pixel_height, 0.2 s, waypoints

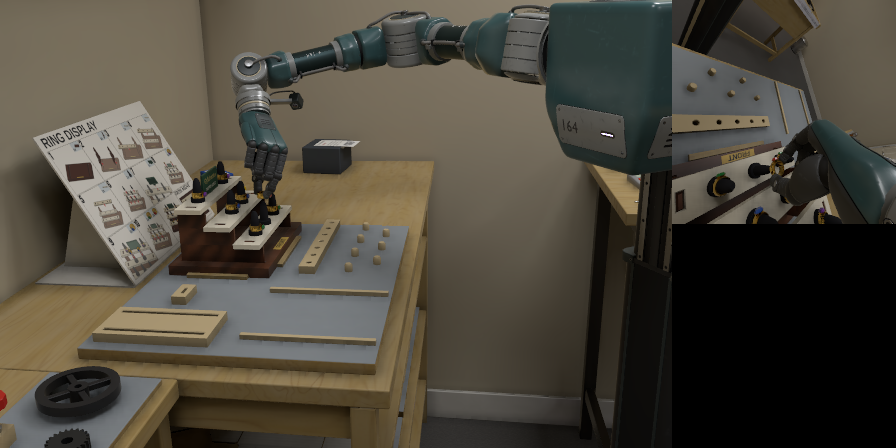R -146 338 1282, -24 96 -15, 55 0 -84, 8, tips 16 30 124, 16 64 125, 6 44 68, -10 41 61, -22 40 55. Base. Camera 478, -1 30 95, 100 4 0

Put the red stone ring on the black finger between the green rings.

R263204110500500500492t500504499i500496499m500500500r501500501l500500501 B500500500
